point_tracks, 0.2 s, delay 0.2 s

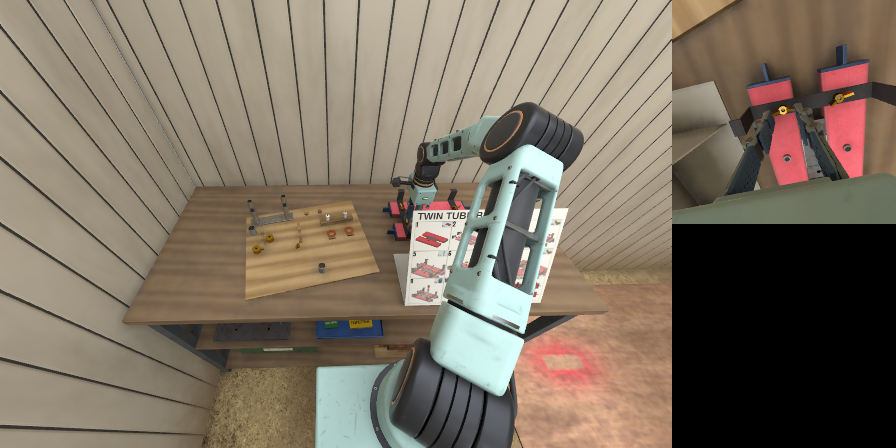R 276 -14 904, 0 66 75, -7 -75 66, 35. Base. Head -2 48. Camera 728, 0 -66 -75
0: (417.2, 194.9, 0.814)
1: (411.2, 224.6, 0.886)
2: (407.3, 213.8, 0.922)
base: (0.000, 0.000, 0.000)
head: (-0.033, 0.845)

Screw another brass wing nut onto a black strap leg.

0: (416.9, 196.4, 0.813)
1: (407.4, 221.9, 0.898)
2: (410.6, 219.2, 0.907)
